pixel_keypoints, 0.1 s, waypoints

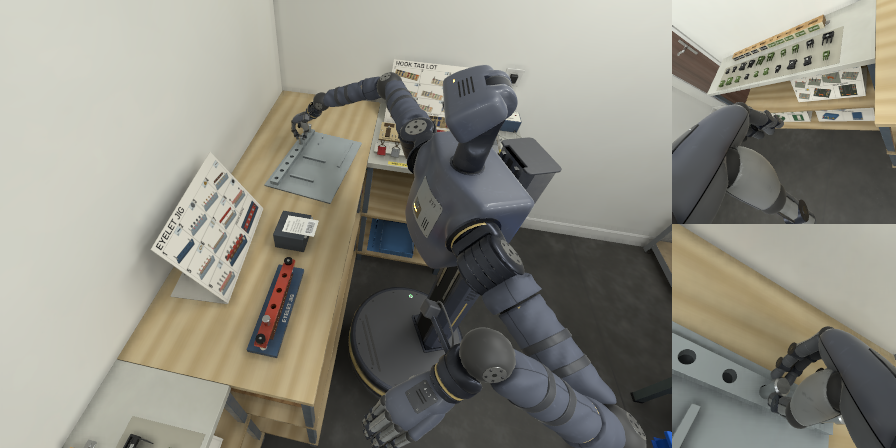R -163 -406 1563, -2 65 76, -90 -34 27, 13, tips 15 32 124, 24 60 125, 6 61 125, -10 41 61, -21 40 55. L 109 334 605, -2 65 76, 91 -31 29, 96, tips 15 12 123, 21 -106 124, 4 -106 125, -13 -107 122, -28 -104 102. Base. Camera 990, 2 -65 -76

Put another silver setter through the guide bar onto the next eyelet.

R463334500466369501462368499t502522492i498489496m500490495r500500498l500500498 L571748501 B500500500
